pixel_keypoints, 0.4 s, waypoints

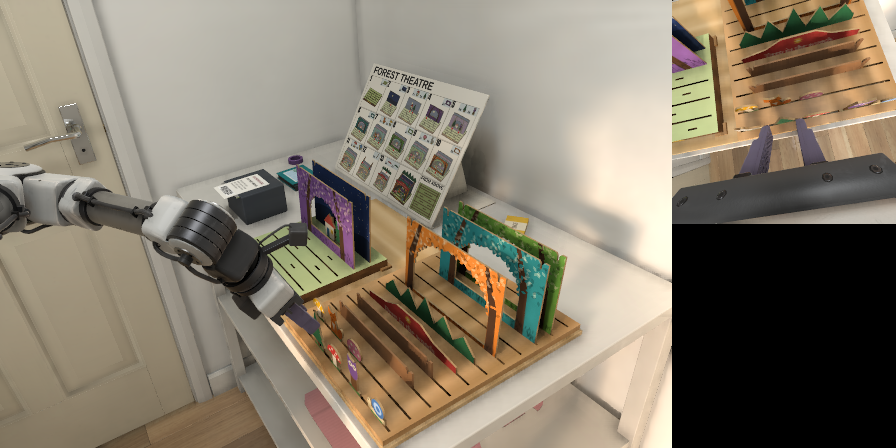R -48 140 765, 51 58 63, 50 40 -77, 32. Base. Camera 591, -9 -86 -50

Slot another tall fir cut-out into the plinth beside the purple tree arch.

R431593527 B500500500
